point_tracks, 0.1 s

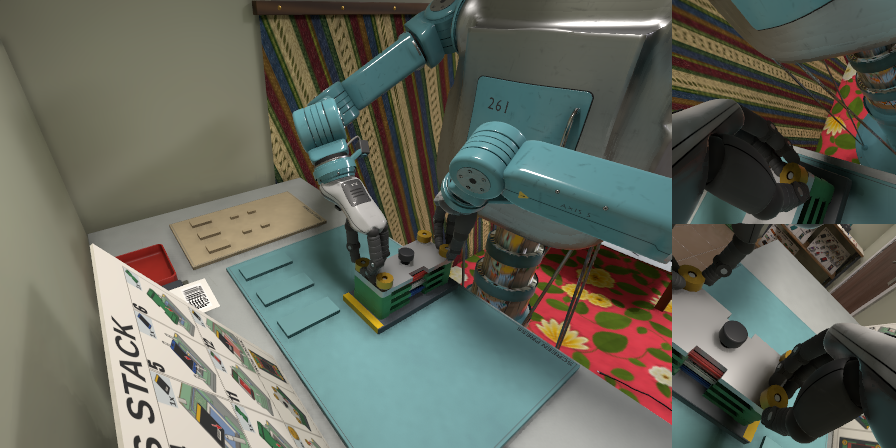R 43 60 569, -1 85 53, 53 45 -72, 18, tips 14 32 124, 24 65 125, 7 64 124. L 191 40 600, 0 86 51, 1 51 -86, 17, tips 17 -31 124, 24 -63 125, 6 -63 124. Base. Camera 443, 0 -86 -52
0: (365.4, 193.5, 0.506)
1: (354.6, 253.9, 0.582)
2: (368.4, 266.2, 0.555)
3: (0.014, 0.032, 0.124)
4: (0.024, 0.065, 0.125)
5: (0.007, 0.064, 0.124)
10: (459.8, 181.9, 0.538)
11: (449.9, 252.9, 0.584)
12: (443.8, 240.4, 0.616)
13: (0.017, -0.031, 0.124)
14: (0.024, -0.063, 0.125)
15: (0.006, -0.063, 0.124)
base: (0.000, 0.000, 0.000)

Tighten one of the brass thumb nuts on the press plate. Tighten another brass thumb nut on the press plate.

0: (366.1, 193.2, 0.507)
1: (361.9, 255.4, 0.579)
2: (363.6, 264.1, 0.559)
3: (0.018, 0.047, 0.119)
4: (0.023, 0.058, 0.123)
5: (0.006, 0.058, 0.122)
10: (458.9, 181.6, 0.539)
11: (444.0, 249.3, 0.593)
12: (447.4, 242.8, 0.609)
13: (0.016, -0.044, 0.120)
14: (0.023, -0.057, 0.123)
15: (0.006, -0.058, 0.122)
